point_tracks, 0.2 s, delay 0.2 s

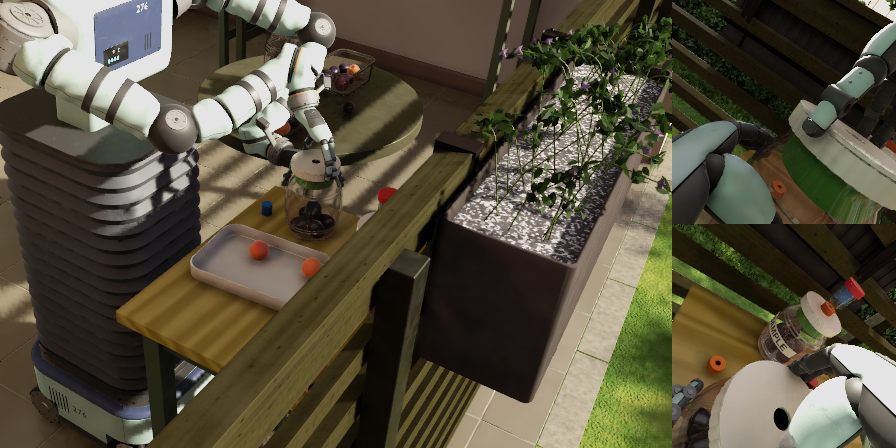R -35 -124 1512, -7 81 59, 50 53 -68, 81, tips 13 -18 100, 18 92 103, 3 90 105. L -47 -87 1561, 18 71 -68, -98 5 -21, 81, tips 13 21 98, 18 -100 98, 3 -100 99. Base. Camera 939, 8 -81 -58
0: (321.1, 109.6, 1.441)
1: (305.9, 150.8, 1.546)
2: (330.1, 174.5, 1.478)
3: (0.013, -0.018, 0.100)
4: (0.018, 0.092, 0.103)
5: (0.003, 0.090, 0.105)
10: (303.9, 145.3, 1.643)
11: (289.0, 182.7, 1.551)
12: (336.0, 180.7, 1.572)
13: (0.013, 0.021, 0.098)
14: (0.018, -0.100, 0.098)
15: (0.003, -0.100, 0.099)
base: (0.000, 0.000, 0.000)

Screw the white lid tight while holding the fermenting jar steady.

0: (321.8, 104.4, 1.437)
1: (301.4, 147.6, 1.534)
2: (335.3, 168.0, 1.479)
3: (0.013, -0.021, 0.099)
4: (0.018, 0.095, 0.102)
5: (0.003, 0.093, 0.104)
10: (304.2, 145.6, 1.642)
11: (289.5, 183.1, 1.551)
12: (336.5, 181.1, 1.572)
